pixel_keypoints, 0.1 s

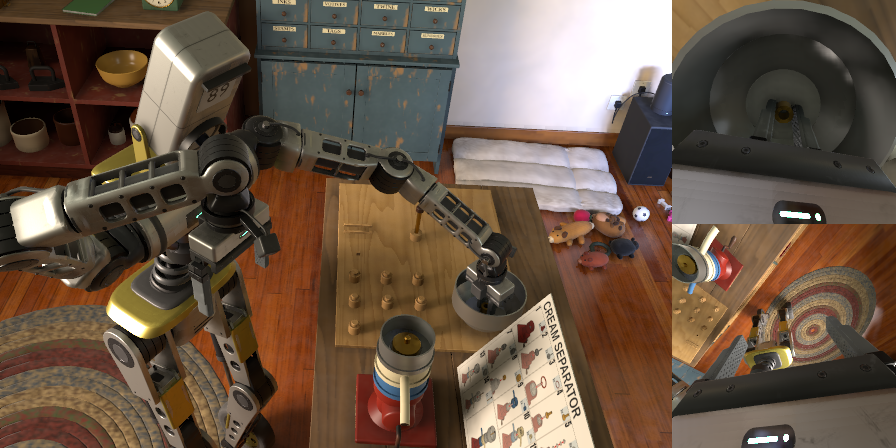R -146 83 969, -4 75 66, -57 52 -63, 110. L 366 202 1636, 7 70 71, 58 56 -60, 24. Base. Camera 2036, 4 -75 -66

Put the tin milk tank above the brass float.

R393491500 L654562485654617487645604484 B500500500
